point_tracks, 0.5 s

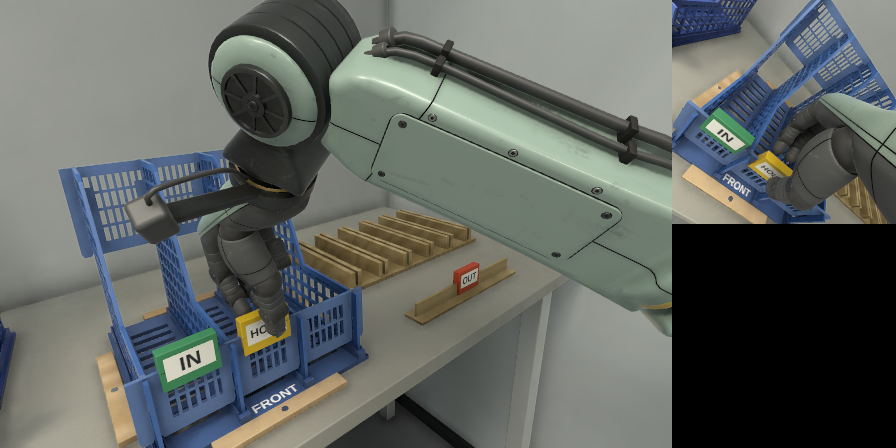R -79 90 402, 17 88 44, -62 -26 74, 31, tips 19 31 149, 31 81 150, 9 80 150, -13 49 77. Camera 325, -5 -95 -31
0: (226.9, 205.8, 0.349)
1: (271.8, 318.9, 0.383)
2: (249.3, 298.5, 0.421)
3: (0.019, 0.031, 0.149)
4: (0.031, 0.081, 0.150)
5: (0.009, 0.080, 0.150)
6: (-0.013, 0.049, 0.077)

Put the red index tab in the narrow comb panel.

0: (291.9, 153.4, 0.379)
1: (329.2, 262.2, 0.413)
2: (303.3, 248.3, 0.451)
4: (0.031, 0.081, 0.149)
5: (0.009, 0.080, 0.149)
6: (-0.013, 0.049, 0.079)
